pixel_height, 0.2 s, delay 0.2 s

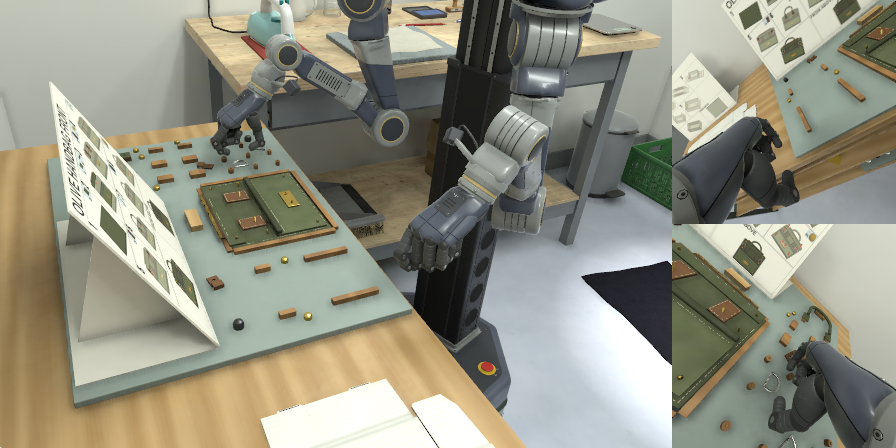R -187 607 1192, 0 100 0, -88 0 -48, 26, tips 16 18 107, 16 75 108, 7 44 74, -10 40 66, -21 39 60. L 164 563 745, 0 100 0, 88 0 48, 23, tips 17 -21 106, 17 -73 108, 6 -44 74, -10 -40 66, -21 -39 60. Base. Camera 640, 2 55 84, 100 -4 0

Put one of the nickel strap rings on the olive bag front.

R239156028500505501501t501500499i500501500m500500500r500500500l500500500 L427267077t500500500i500501500m500500500r500500500l500500500 B500500500
